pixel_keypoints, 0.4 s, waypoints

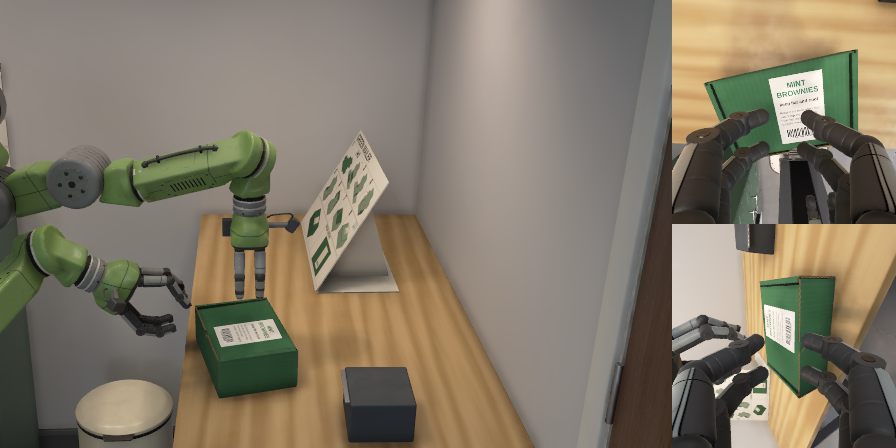R -287 154 1517, 78 42 46, -54 83 15, 35, tips 18 -26 146, 18 25 146, -18 24 146, -18 -24 146. L -160 116 1585, -4 93 37, 11 37 -92, 29, tips 18 23 147, 18 -22 147, -18 -22 146, -18 22 147. Base. Camera 861, 4 -93 -37

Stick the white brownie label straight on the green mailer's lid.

R278586486349604485330649486t500495500i500506500m500506500r500494500 L408487520409586515408564523t500508500i500492500m500492500r500508500 B500500500
